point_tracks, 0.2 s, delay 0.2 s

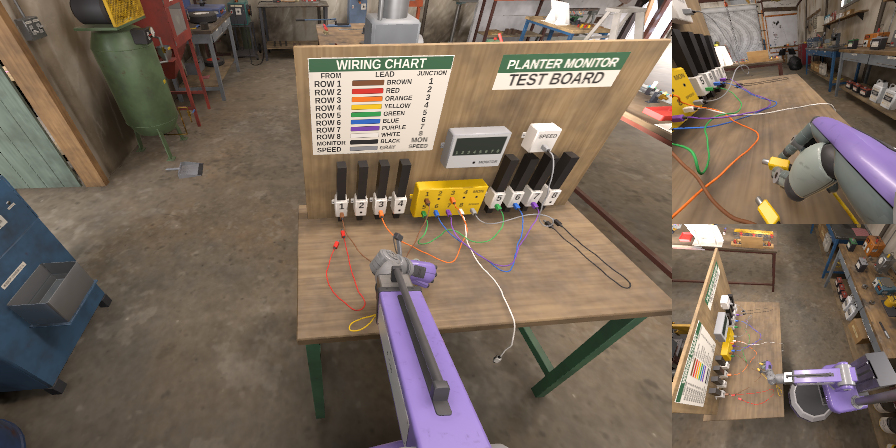R 288 144 1001, 22 11 97, 94 23 -24, 0, tips 17 40 121, 17 64 123, 7 33 80, -8 29 70, -16 30 60. Base. Camera 1692, 0 -74 -67
0: (424.3, 267.8, 0.885)
1: (419.1, 265.9, 1.004)
2: (425.2, 267.4, 0.999)
3: (0.017, 0.040, 0.121)
4: (0.017, 0.064, 0.123)
5: (0.007, 0.033, 0.080)
6: (-0.008, 0.029, 0.070)
7: (-0.016, 0.030, 0.060)
base: (0.000, 0.000, 0.000)

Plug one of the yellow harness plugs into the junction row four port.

0: (453.3, 241.1, 0.859)
1: (440.5, 242.3, 0.979)
2: (447.0, 242.7, 0.976)
3: (0.020, 0.064, 0.109)
4: (0.020, 0.038, 0.113)
5: (0.007, 0.032, 0.074)
6: (-0.008, 0.028, 0.065)
7: (-0.016, 0.031, 0.057)
